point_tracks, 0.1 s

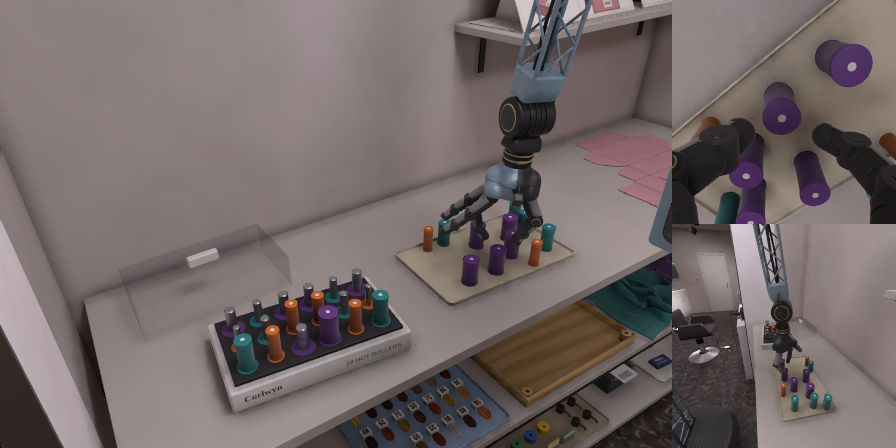R 372 22 1167, -1 85 53, -97 -13 19, 47, tips 0 -36 176, 30 122 159, 0 34 178, -30 125 157. Camera 750, -5 -85 -52
0: (510.2, 185.7, 1.103)
1: (515.1, 234.8, 1.160)
2: (484.7, 230.7, 1.173)
3: (0.000, -0.036, 0.176)
4: (0.030, 0.122, 0.159)
5: (0.000, 0.034, 0.178)
6: (-0.030, 0.125, 0.157)

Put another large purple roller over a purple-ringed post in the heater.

0: (509.2, 195.9, 1.114)
1: (514.2, 244.0, 1.172)
2: (483.9, 239.9, 1.184)
3: (0.000, -0.037, 0.176)
4: (0.030, 0.126, 0.156)
